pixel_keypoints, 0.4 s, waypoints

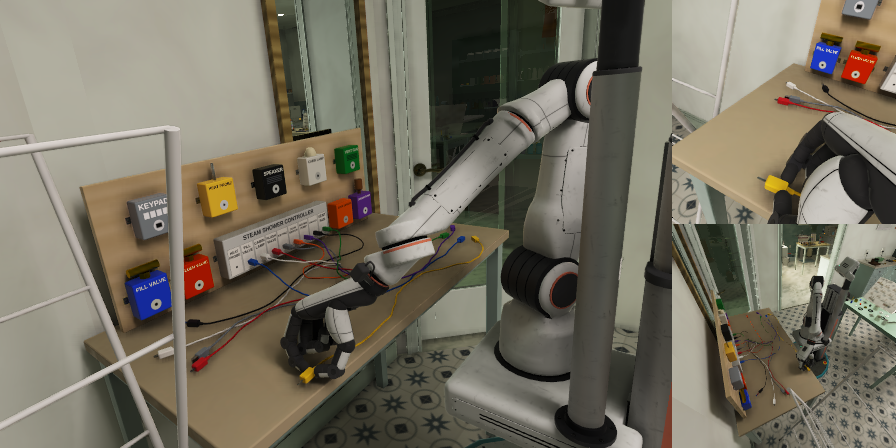R -43 272 752, -14 99 -5, -83 -9 55, 1, tips 24 50 153, 26 83 156, 9 63 90, -14 59 81, -31 59 73. Base. Camera 485, -10 -95 -30

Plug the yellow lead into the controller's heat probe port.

R464581537453677548448673545t501505498i501495498m500501499r500502499l500501500 B500500500
